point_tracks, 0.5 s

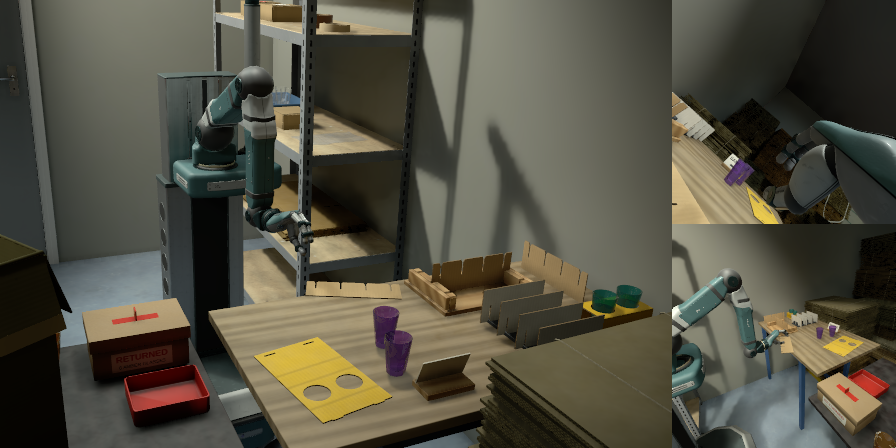R -78 53 1739, 43 75 -51, 31 -65 -70, 35, tips 15 22 124, 21 72 125, 4 72 125. Base. Camera 760, 4 -94 -34
0: (285.8, 209.0, 1.800)
1: (301.2, 250.6, 1.759)
2: (307.1, 237.2, 1.720)
3: (0.015, 0.022, 0.124)
4: (0.021, 0.072, 0.125)
5: (0.004, 0.072, 0.125)
base: (0.000, 0.000, 0.000)

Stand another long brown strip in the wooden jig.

0: (306.6, 227.9, 1.868)
1: (327.9, 265.7, 1.829)
2: (334.7, 251.8, 1.795)
3: (0.016, 0.022, 0.124)
5: (0.005, 0.072, 0.125)
